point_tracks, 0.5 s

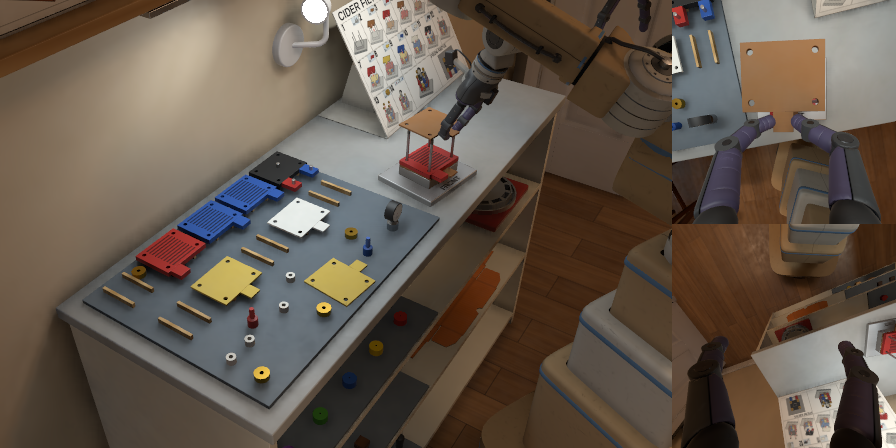R 569 -384 1461, 0 79 62, -85 33 -41, 126, tips 0 -74 146, 0 74 147. L 225 -181 1405, -28 59 75, 68 -43 59, 16, tips 0 16 145, 0 -17 146. Base. Camera 871, 0 -78 -62
0: (632.8, -27.5, 1.387)
1: (642.6, 24.3, 1.491)
2: (592.3, 40.3, 1.431)
3: (0.000, -0.074, 0.146)
4: (0.000, 0.074, 0.147)
10: (478.3, 83.8, 1.314)
11: (456.8, 126.2, 1.416)
12: (445.8, 132.8, 1.394)
13: (0.000, 0.016, 0.145)
14: (0.000, -0.017, 0.146)
base: (0.000, 0.000, 0.000)

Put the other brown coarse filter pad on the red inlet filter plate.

0: (633.0, -27.6, 1.386)
1: (642.8, 24.3, 1.490)
2: (592.4, 40.2, 1.430)
10: (481.3, 85.3, 1.328)
11: (457.4, 128.6, 1.425)
12: (450.9, 132.5, 1.412)
13: (0.000, -0.019, 0.124)
14: (0.000, 0.034, 0.106)
